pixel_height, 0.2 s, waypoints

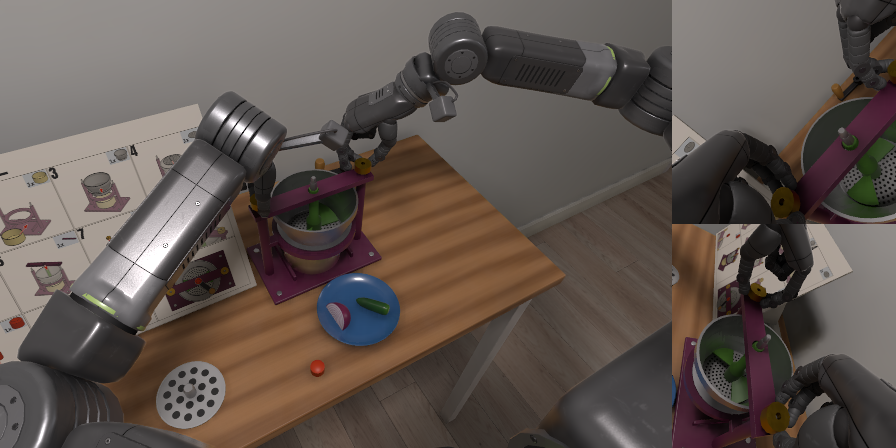R 59 479 563, 0 100 1, -100 -1 9, 14, tips 10 38 122, 22 75 126, 5 58 123, -10 40 61, -21 39 56. L -99 479 471, 0 100 -1, 24 -1 -97, 20, tips 17 -29 124, 23 -63 124, 6 -65 124, -10 -40 63, -21 -39 56. Base. Camera 666, 2 75 67, 100 -2 0

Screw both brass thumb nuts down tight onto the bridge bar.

R364164187499551500486t507509498i501489498m500499500r500500497l500500498 L260199187501553499484t500487496i500506499m500508497r500500497l500500498 B500500500
